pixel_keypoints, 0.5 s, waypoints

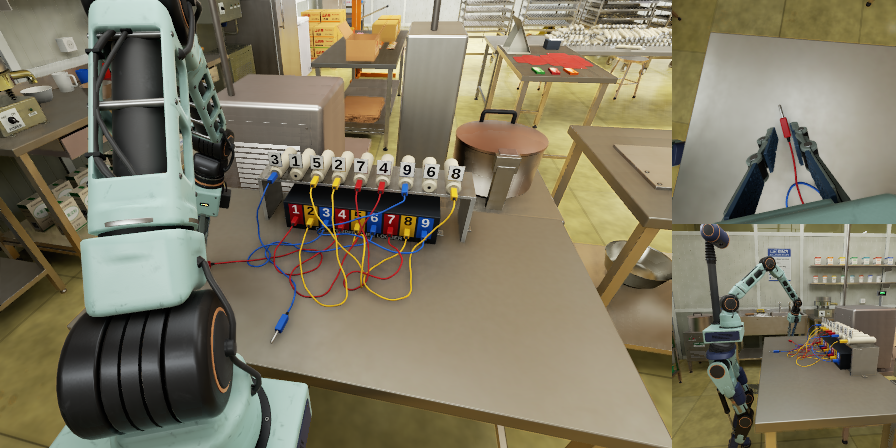R -336 53 844, -30 80 52, -19 -58 79, 25. Base. Camera 1465, -3 -80 -60

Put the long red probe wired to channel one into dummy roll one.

R375498539369563537371545535
